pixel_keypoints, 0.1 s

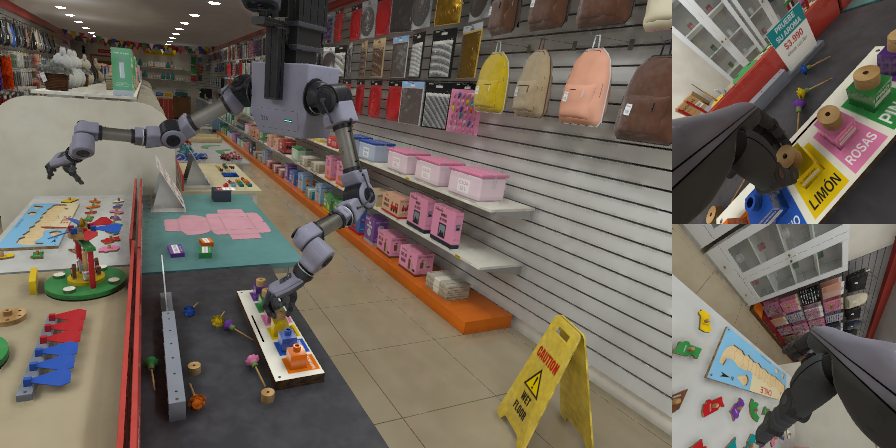R -1070 -180 1765, -21 61 76, -97 -23 -9, 96, tips 15 -12 123, 26 105 124, 5 106 125, -16 106 122, -40 102 103. L -167 266 1339, -7 96 28, 99 3 15, 25, tips 15 -26 124, 22 -67 125, 5 -65 125, -12 -43 56, -28 -40 51. Base. Camera 745, 8 -96 -28

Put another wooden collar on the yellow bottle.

R223398500 L445576499448633493439630506t501481495i499513497m500506498r500500500l500500500 B500500500
